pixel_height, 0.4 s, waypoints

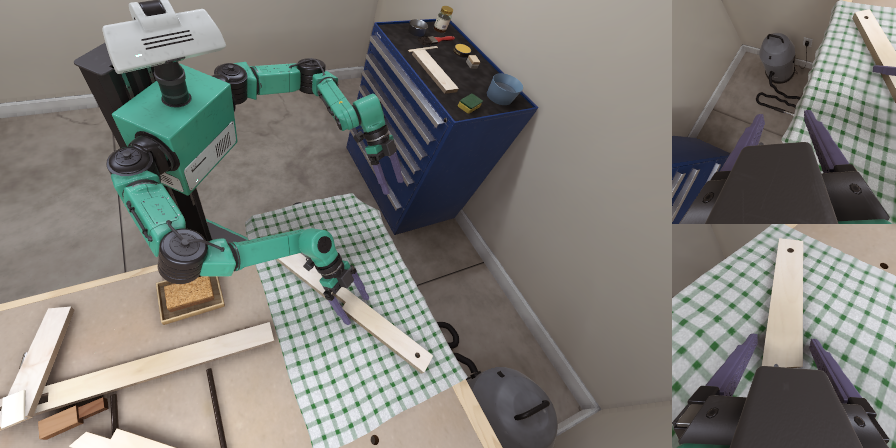R 179 879 325, 55 73 -42, -60 0 -80, 78. L 277 749 661, 47 77 -44, -69 1 -73, 59. Camera 897, 12 82 55, 99 -14 0

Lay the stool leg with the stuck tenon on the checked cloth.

R356297068
